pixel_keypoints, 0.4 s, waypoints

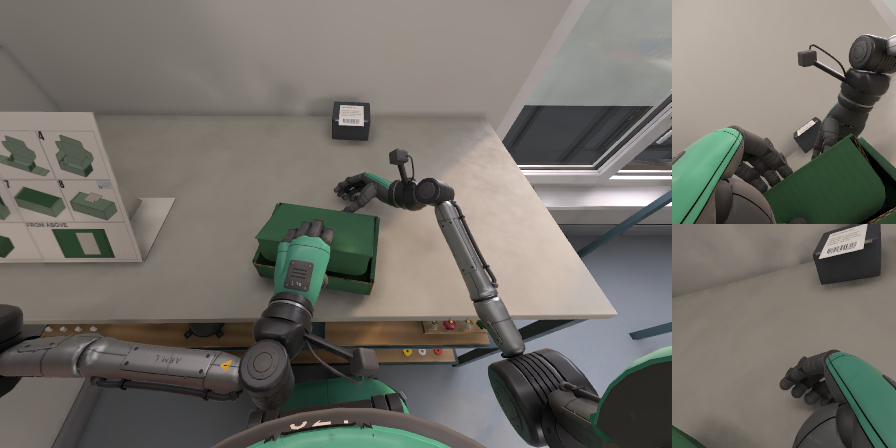R 12 -55 614, -83 43 35, -6 -70 72, 73, tips 15 3 124, 21 91 126, 4 91 125, -13 91 122, -27 89 109. L -22 50 455, 11 -6 99, -13 99 8, 38, tips 15 -21 124, 21 -73 125, 4 -74 125, -12 -73 122, -27 -72 109. Base. Head -6 46. Camera 1283, 1 -60 -80

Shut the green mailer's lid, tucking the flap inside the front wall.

R548429502505486497503447505t501498500i500501500m500500500r500500500l499504498 L478520540486558505489524538t500493499i500502499m500501500r500502500l500500500 B500500500 E501500
